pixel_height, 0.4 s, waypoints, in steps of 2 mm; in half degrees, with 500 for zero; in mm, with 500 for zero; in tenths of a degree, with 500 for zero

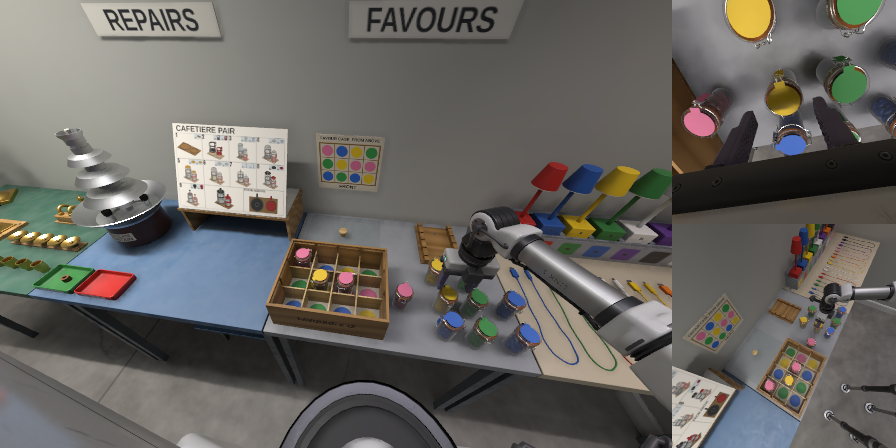R 317 527 334, 0 100 0, 99 0 -15, 64. Base. Camera 1413, 0 67 74, 100 0 0

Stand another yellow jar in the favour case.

R447294420500500500500
